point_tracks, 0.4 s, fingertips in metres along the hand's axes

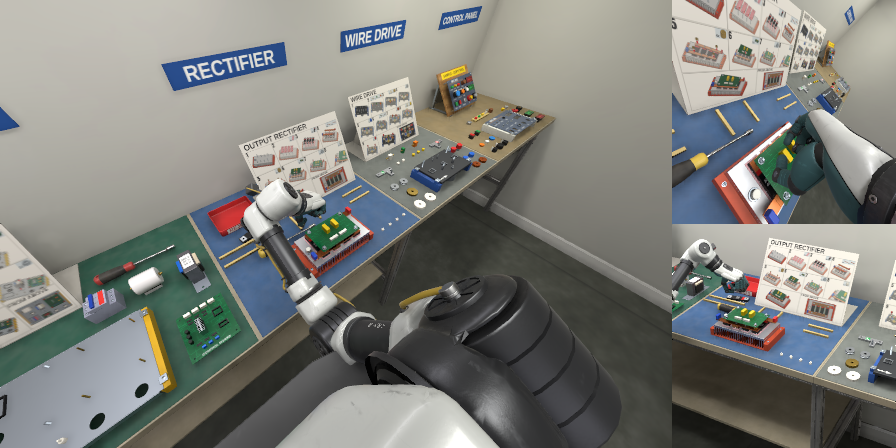R -85 -16 748, 4 61 79, 44 -72 53, 7, tips 17 31 107, 18 63 108, 6 44 75, -10 40 66, -21 39 60. Base. Head -39 48. Camera 698, 0 -67 -75
0: (301.8, 190.0, 0.652)
1: (305.3, 221.0, 0.740)
2: (309.7, 214.7, 0.755)
3 thumb: (0.017, 0.031, 0.107)
4 index: (0.018, 0.063, 0.108)
5 middle: (0.006, 0.044, 0.075)
6 ring: (-0.010, 0.040, 0.066)
7 little: (-0.021, 0.039, 0.060)
base: (0.000, 0.000, 0.000)
head: (-0.685, 0.838)

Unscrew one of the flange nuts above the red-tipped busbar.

0: (302.5, 193.8, 0.663)
1: (305.9, 223.9, 0.751)
2: (310.2, 217.7, 0.765)
4 index: (0.017, 0.063, 0.108)
6 ring: (-0.010, 0.041, 0.066)
